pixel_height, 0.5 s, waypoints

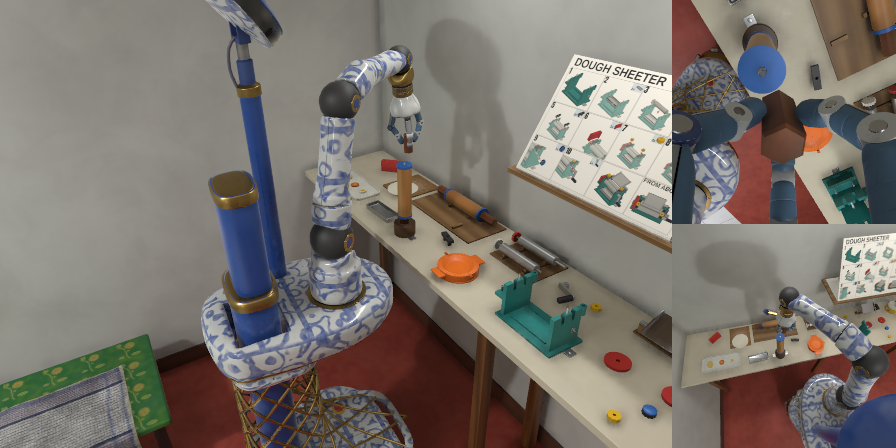R 177 606 1499, 12 99 8, 87 -6 -48, 24, tips 0 -22 146, 16 9 146, -17 9 146. Base. Camera 945, -4 51 86, 100 7 0

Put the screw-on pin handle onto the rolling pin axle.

R404136345500500502483t500515493i489491494m512490493 B500500500
